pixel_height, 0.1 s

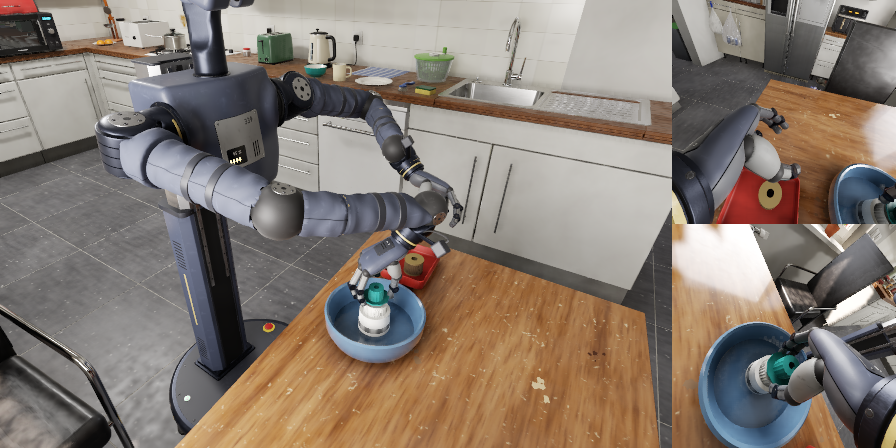R 89 587 661, 0 100 0, -97 0 -23, 47, tips 15 16 124, 24 78 125, 6 78 125, -10 40 59, -21 40 54. L 252 508 849, -5 71 -70, -100 0 6, 59, tips 15 -10 125, 24 -84 126, 6 -84 125, -10 -41 66, -22 -40 59. Base. Camera 689, 0 52 85, 100 0 0

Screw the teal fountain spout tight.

R375294104500555500485t503533491i498484497m500484495r500501498l500501498 L436219181500500500499t500501500i500500500m500499500r500500500l500500500 B500500500
